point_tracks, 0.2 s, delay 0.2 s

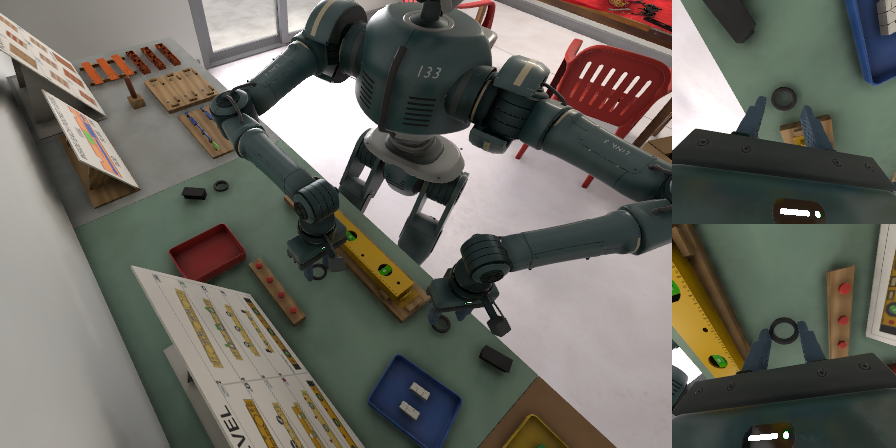R -39 96 760, -3 64 77, -78 47 -42, 38. L 222 185 718, -5 63 78, -99 9 -13, 49. Base. Camera 707, 5 -63 -77
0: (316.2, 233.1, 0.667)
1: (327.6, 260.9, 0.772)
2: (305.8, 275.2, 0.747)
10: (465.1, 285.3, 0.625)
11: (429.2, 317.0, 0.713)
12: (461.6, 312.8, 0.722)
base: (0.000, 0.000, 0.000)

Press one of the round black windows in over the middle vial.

0: (343.3, 196.5, 0.697)
1: (349.1, 229.1, 0.799)
2: (332.2, 239.7, 0.779)
10: (465.2, 285.2, 0.625)
11: (429.2, 316.9, 0.713)
12: (461.6, 312.7, 0.722)
